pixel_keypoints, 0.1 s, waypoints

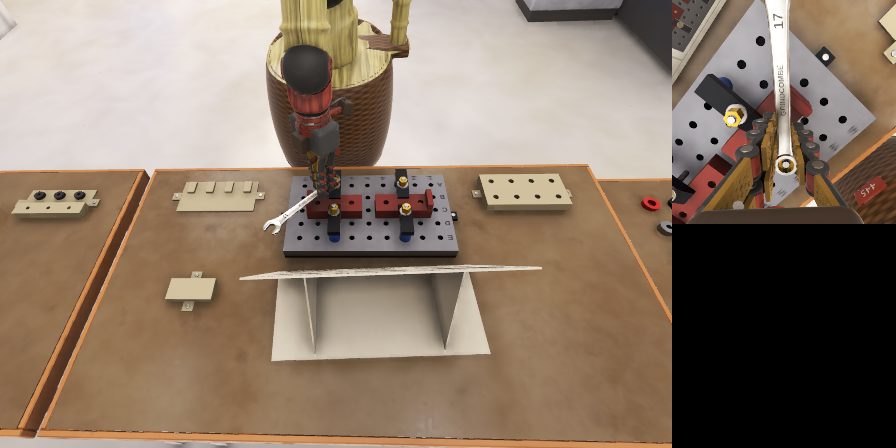R -33 -89 805, 5 60 80, -69 -56 46, 15. Base. Camera 709, -4 -59 -81

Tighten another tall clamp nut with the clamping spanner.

R475370515482437515479428510 B500499500
